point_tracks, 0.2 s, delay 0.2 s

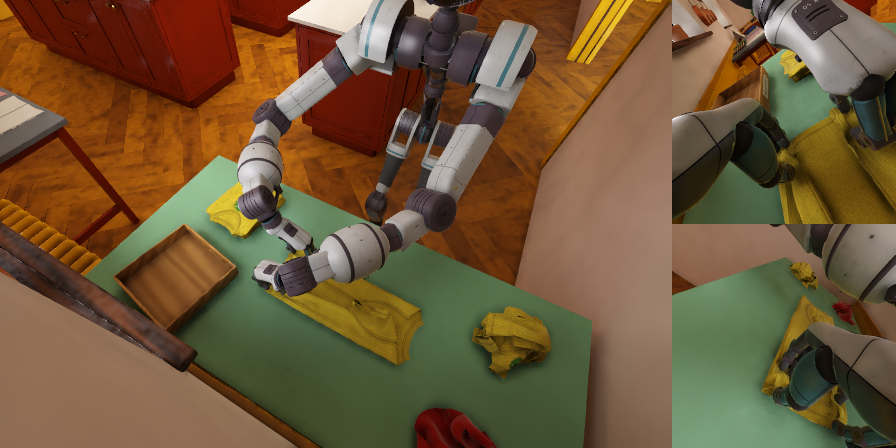R -124 100 1088, -3 59 81, 87 41 -27, 31, tips 21 33 154, 30 85 154, 6 83 155. L -192 197 1017, -2 58 81, 88 40 -26, 31, tips 21 -31 154, 30 -82 155, 6 -83 155. Base. Camera 974, 2 -58 -82
0: (296.0, 232.4, 0.991)
1: (292.3, 249.2, 1.095)
2: (304.8, 255.6, 1.082)
3: (0.021, 0.033, 0.154)
4: (0.030, 0.085, 0.154)
5: (0.006, 0.083, 0.155)
10: (269.4, 267.0, 0.919)
11: (281.5, 288.4, 1.010)
12: (268.2, 281.1, 1.023)
13: (0.021, -0.031, 0.154)
14: (0.030, -0.082, 0.155)
15: (0.006, -0.083, 0.155)
base: (0.000, 0.000, 0.000)

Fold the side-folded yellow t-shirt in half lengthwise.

0: (297.8, 234.1, 0.992)
1: (295.5, 251.4, 1.094)
2: (304.8, 256.2, 1.084)
3: (0.021, 0.040, 0.153)
4: (0.030, 0.078, 0.154)
5: (0.006, 0.075, 0.155)
10: (271.2, 268.9, 0.920)
11: (280.8, 288.7, 1.014)
12: (272.0, 283.9, 1.022)
13: (0.022, -0.040, 0.153)
14: (0.030, -0.070, 0.154)
15: (0.006, -0.075, 0.154)
